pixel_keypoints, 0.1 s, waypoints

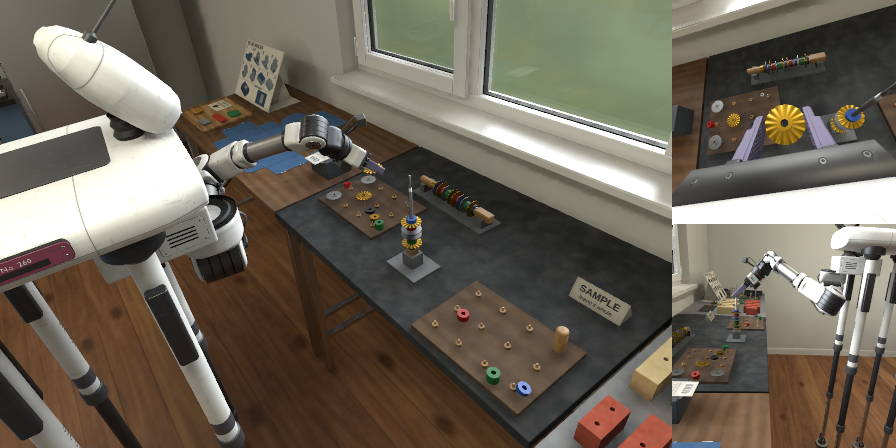R 97 -155 1264, 67 27 69, 56 43 -71, 52. Base. Camera 902, -13 -80 -58

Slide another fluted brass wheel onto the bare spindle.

R524380430548402431562416432 B500500500
